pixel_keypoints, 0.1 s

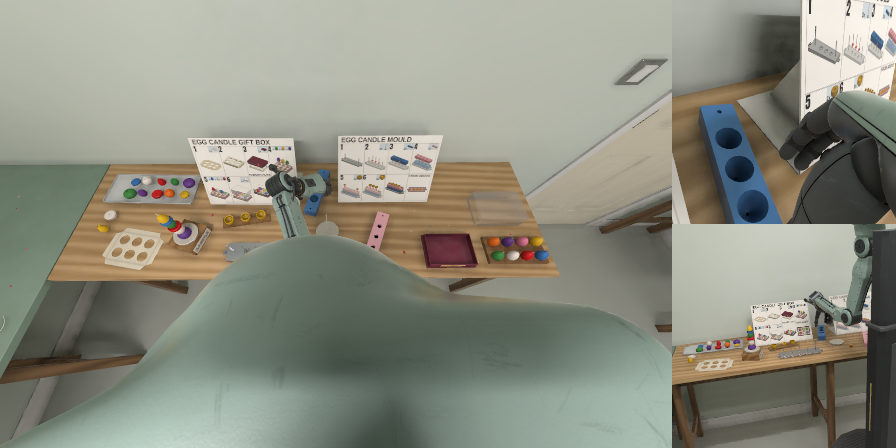R -104 -135 952, -11 25 96, 87 -45 22, 81, tips 19 6 149, 27 106 150, 5 106 150, -17 107 145. Base. Camera 1714, 0 -44 -90

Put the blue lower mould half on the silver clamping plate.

R476429498464460492485439502t500500500i500500500m500500500r500500500 B500500500
